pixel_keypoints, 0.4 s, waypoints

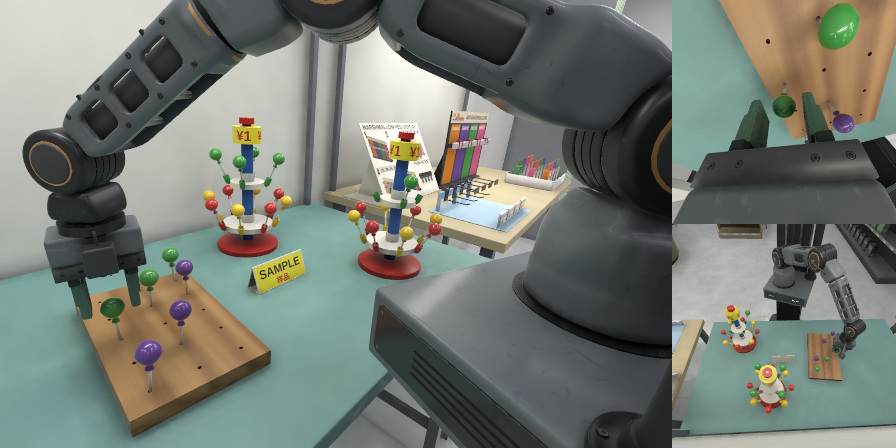R -302 99 466, -5 93 38, 82 -18 54, 44. Base. Camera 365, 7 -94 -34

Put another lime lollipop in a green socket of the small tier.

R258506512249638514304616512 B500500500
